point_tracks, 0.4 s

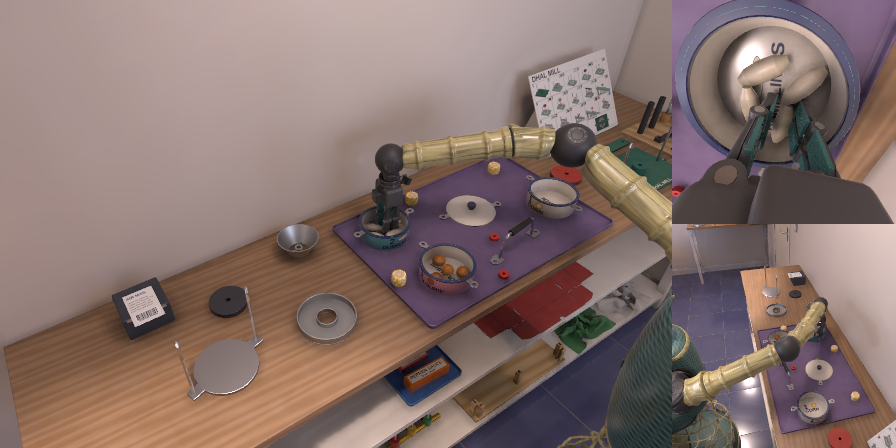R 159 -6 1633, 3 76 65, -37 -59 72, 28. Base. Camera 1087, -3 -76 -65
0: (388.0, 189.8, 1.556)
1: (390.0, 225.6, 1.616)
2: (383.2, 216.6, 1.650)
base: (0.000, 0.000, 0.000)

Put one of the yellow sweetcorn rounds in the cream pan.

0: (389.6, 169.6, 1.514)
1: (391.4, 207.3, 1.574)
2: (384.8, 198.2, 1.609)
